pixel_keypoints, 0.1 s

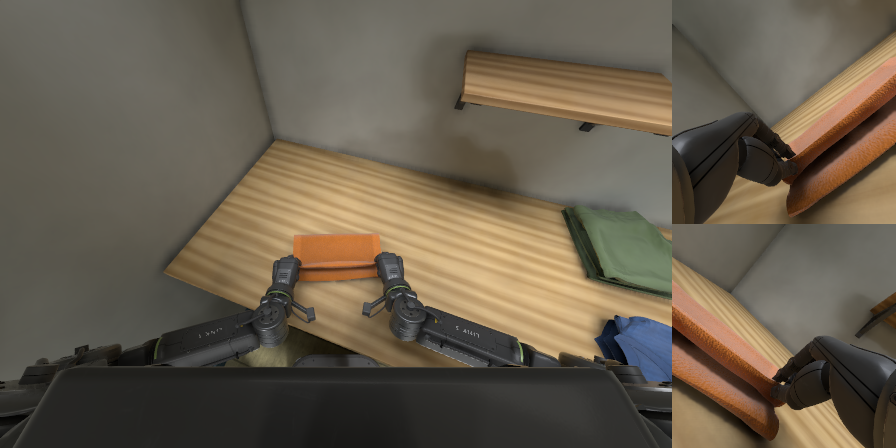R 124 111 652, -6 5 100, -4 -100 5, 0, tips 13 32 104, 18 44 106, 2 41 107, -11 38 102, -23 40 92. L -111 121 645, 5 5 100, -3 100 -5, 0, tips 13 -32 104, 18 -44 106, 1 -42 106, -11 -38 102, -24 -40 92. Base. Head 0 55. Camera 642, 0 -57 -82

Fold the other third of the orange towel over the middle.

R553565497541563497541548498t503522489i498487494m502495496r499505501l499503501 L449571498t503477489i498515493m502505496r500496501l499496501 B500500500
